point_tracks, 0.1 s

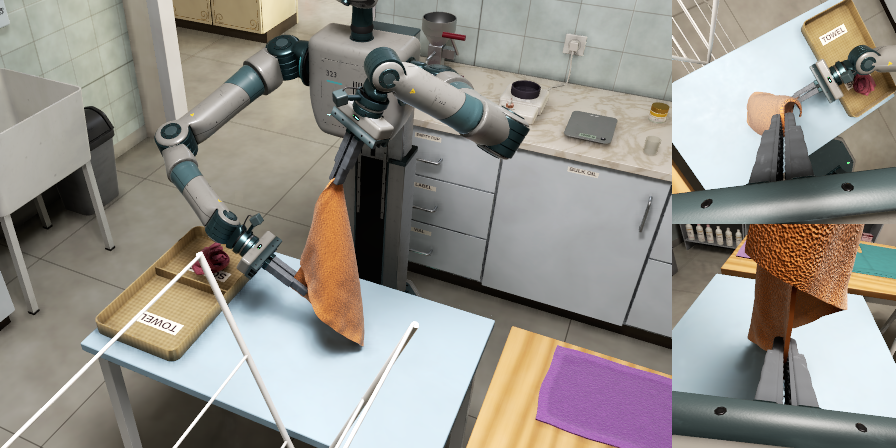R -79 162 1704, 80 60 -3, -43 54 -72, 3. L 4 -101 1455, -35 77 54, -64 -62 46, 4. Base. Camera 2092, 0 -81 -59
0: (265.3, 258.6, 1.707)
1: (305.5, 284.6, 1.712)
2: (301.2, 290.3, 1.695)
10: (357.5, 128.9, 1.391)
11: (333.3, 172.7, 1.461)
12: (340.5, 179.2, 1.450)
base: (0.000, 0.000, 0.000)

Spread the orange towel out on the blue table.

0: (265.8, 259.0, 1.707)
1: (305.9, 285.2, 1.712)
2: (301.8, 290.6, 1.696)
10: (357.6, 128.8, 1.390)
11: (333.2, 172.3, 1.461)
12: (340.8, 179.3, 1.449)
